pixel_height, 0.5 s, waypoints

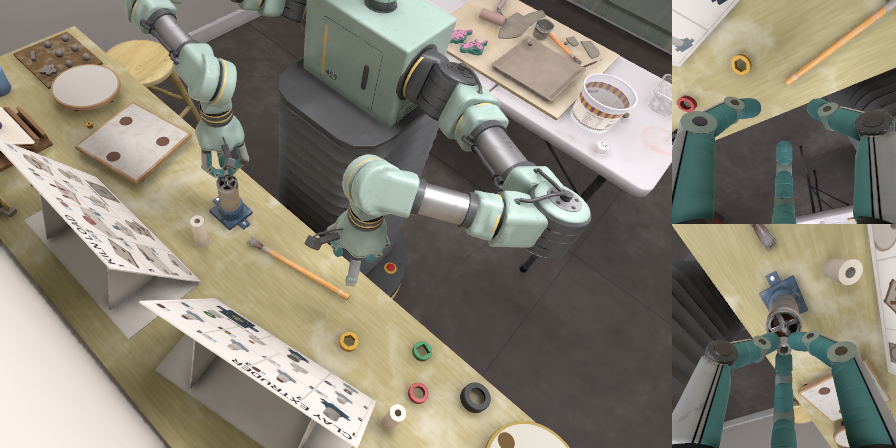R -159 818 679, 1 100 0, -99 1 16, 10, tips 0 -13 146, 12 6 147, -11 6 146. L 113 794 449, 0 100 0, -79 0 62, 52, tips 0 34 147, 29 -17 147, -30 -17 147. Base. Camera 989, 8 83 56, 99 -10 0

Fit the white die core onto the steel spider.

R225173150500500500490t500506497i493495496m505496497 L352261194500500500499t500499500i500500500m500500500 B500500500
